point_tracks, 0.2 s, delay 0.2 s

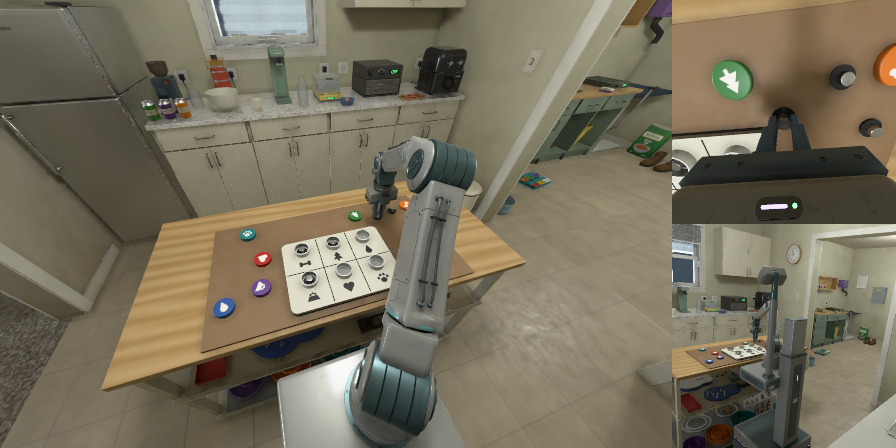R 169 -43 901, -1 73 68, 96 -19 21, 18. Base. Camera 651, 0 -72 -69
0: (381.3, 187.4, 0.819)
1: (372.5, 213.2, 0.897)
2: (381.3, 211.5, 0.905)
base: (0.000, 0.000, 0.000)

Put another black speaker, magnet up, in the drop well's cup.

0: (369.4, 193.2, 0.733)
1: (363.2, 220.8, 0.813)
2: (368.4, 219.8, 0.817)
